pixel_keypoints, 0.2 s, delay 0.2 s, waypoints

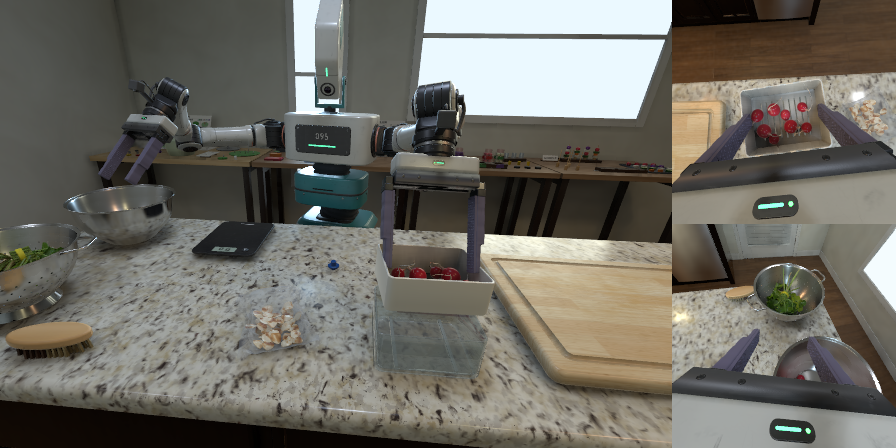R -511 -114 730, -32 89 -33, -90 -18 39, 89. L 146 60 480, -6 99 -10, -100 -6 -3, 123. Base. Camera 391, 2 -93 -38

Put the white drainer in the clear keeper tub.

R310366501 L595461497543567505639581482 B500500500
